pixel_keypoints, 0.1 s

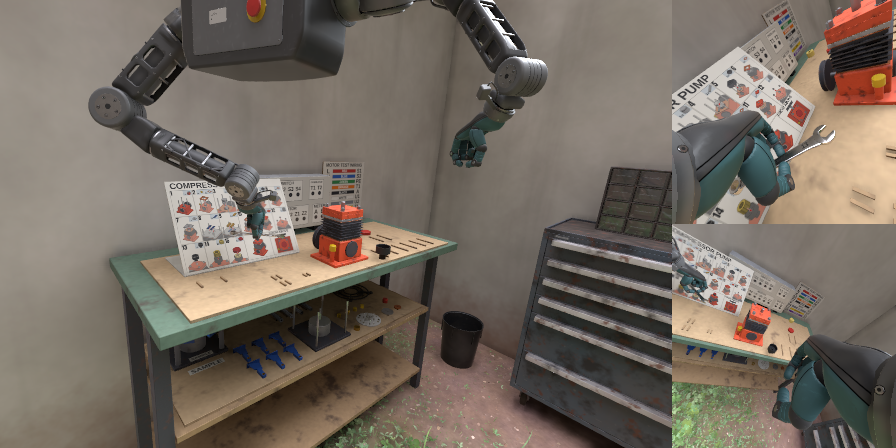R 315 -134 803, -7 97 24, -29 -25 92, 7, tips 17 31 106, 18 62 107, 7 44 74, -10 40 66. L -245 44 1034, -3 96 29, 3 29 -96, 2, tips 18 -34 106, 18 -57 107, 7 -45 62, -10 -43 55. Base. Camera 425, 6 -97 -24

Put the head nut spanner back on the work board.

R635341500629418504624416496t500500500i500500500m500500499r500500500 L410477476410534482411532473t500493497i502507496m500500500r500500500 B500500500
